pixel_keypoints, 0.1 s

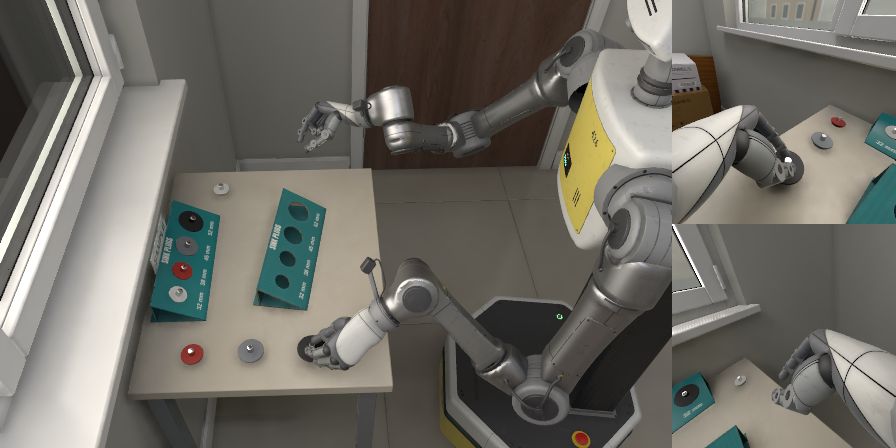R -71 -193 1391, -65 70 28, -52 -69 51, 7, tips 16 34 134, 17 67 135, 7 47 80, -11 43 71. L -42 231 1129, -60 26 76, 46 -66 59, 1, tips 16 -38 134, 17 -62 135, 7 -47 75, -11 -44 66. Base. Camera 1838, -1 -66 -75

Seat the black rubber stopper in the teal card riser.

R502319500t500500501i500501500m500500500r500500500 L514640510479645509474652512t501493498i501507498m500500497r500499497 B500500500
